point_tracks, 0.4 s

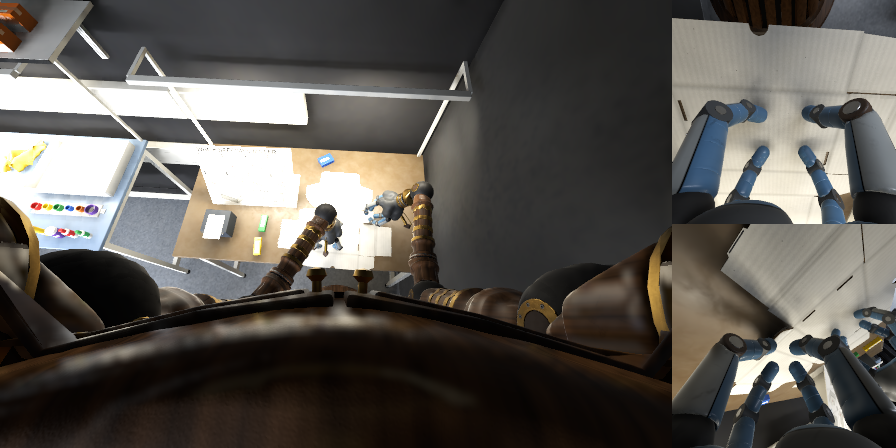R 165 -47 1132, -54 25 80, -84 -27 -48, 33, tips 0 -28 180, 24 0 179, 0 24 179, -25 0 179. L -39 69 1145, -1 36 93, -73 64 -25, 74, tips 0 48 178, 45 0 177, 0 -46 177, -46 0 177. Base. Head 2 69. Camera 1111, 0 -36 -93
0: (389.4, 204.9, 1.036)
1: (375.0, 214.5, 1.145)
2: (366.3, 211.3, 1.119)
3: (0.000, -0.028, 0.180)
4: (0.024, 0.000, 0.179)
5: (0.000, 0.024, 0.179)
6: (-0.025, 0.000, 0.179)
10: (326.0, 228.9, 1.033)
11: (319.3, 244.3, 1.133)
12: (334.1, 231.2, 1.157)
13: (0.000, 0.048, 0.178)
14: (0.045, 0.000, 0.177)
15: (0.000, -0.046, 0.177)
16: (-0.046, 0.000, 0.177)
base: (0.000, 0.000, 0.000)
head: (0.028, 1.199)

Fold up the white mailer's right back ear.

0: (383.4, 203.4, 1.030)
1: (365.3, 212.2, 1.129)
2: (358.7, 208.9, 1.102)
3: (0.000, -0.020, 0.178)
5: (0.000, 0.025, 0.179)
10: (325.6, 230.5, 1.044)
11: (319.0, 245.6, 1.144)
12: (333.9, 232.4, 1.167)
13: (0.000, 0.048, 0.179)
14: (0.047, 0.000, 0.178)
15: (0.000, -0.048, 0.178)
16: (-0.048, 0.000, 0.178)
base: (0.000, 0.000, 0.001)
head: (0.026, 1.198)
